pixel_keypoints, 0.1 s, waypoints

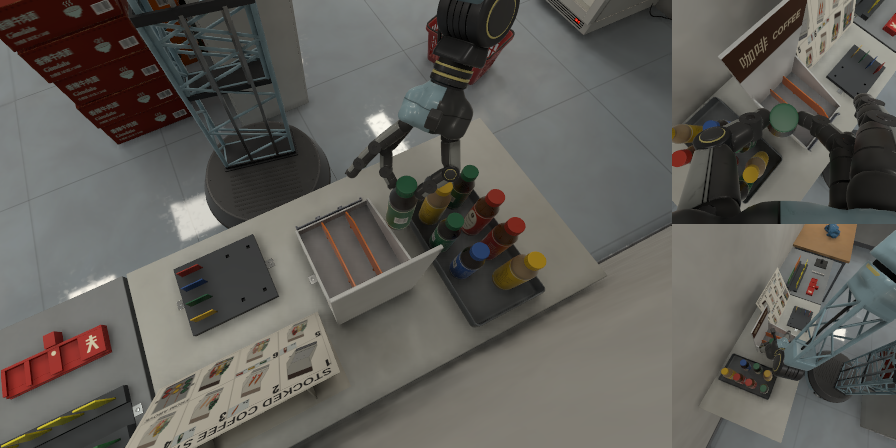R 131 -75 631, -24 82 52, -90 -39 19, 31, tips 0 -29 175, 30 99 175, 0 26 177, -30 99 175. Base. Camera 902, -4 -38 -93

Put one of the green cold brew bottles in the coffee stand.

R572345571548433572533417571t500520493m500470488r500500500 B500500500
